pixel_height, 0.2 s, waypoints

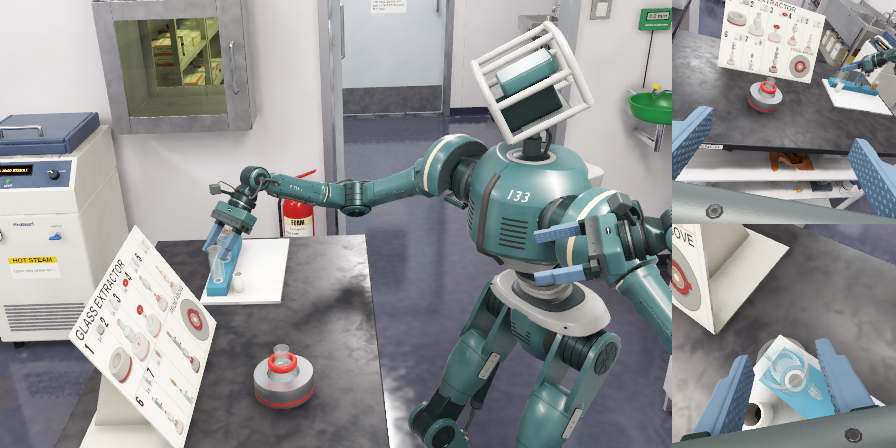R -324 770 1473, -48 72 -51, -73 0 69, 51. L 321 529 965, -91 33 27, 24 -12 96, 110. Base. Camera 887, -1 43 90, 100 3 0

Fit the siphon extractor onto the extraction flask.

R214251117500500500462 L541255358 B500500500
